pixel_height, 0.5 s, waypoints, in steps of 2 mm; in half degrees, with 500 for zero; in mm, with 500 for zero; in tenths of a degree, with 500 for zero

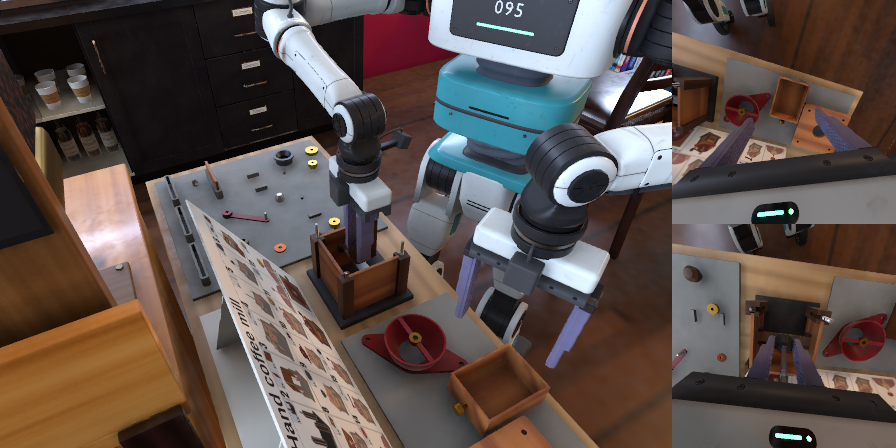R 23 568 575, 0 100 0, 43 0 -90, 33. L 209 498 345, 0 100 0, 78 0 -62, 113. Base. Camera 1455, -2 66 75, 100 3 0

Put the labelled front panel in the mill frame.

R357247443500500500515 L505329478 B500500500
